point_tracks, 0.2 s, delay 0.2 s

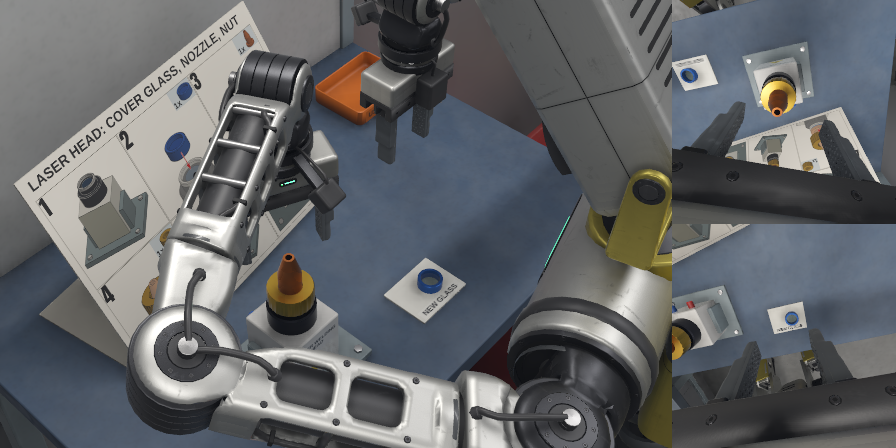R 81 -102 1188, 0 68 73, 67 -54 50, 53. L -56 16 1078, 1 69 73, -92 29 -26, 80. Base. Camera 1039, 0 -68 -73
0: (407.9, 56.7, 1.101)
1: (383.1, 153.2, 1.170)
2: (422.0, 122.7, 1.207)
10: (277.7, 156.2, 0.991)
11: (239.2, 251.6, 1.065)
12: (325.7, 224.7, 1.091)
base: (0.000, 0.000, 0.000)

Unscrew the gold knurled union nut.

0: (407.8, 56.5, 1.101)
1: (382.9, 153.0, 1.170)
2: (421.9, 122.5, 1.207)
10: (281.1, 151.3, 0.999)
11: (240.0, 234.8, 1.084)
12: (331.8, 230.2, 1.088)
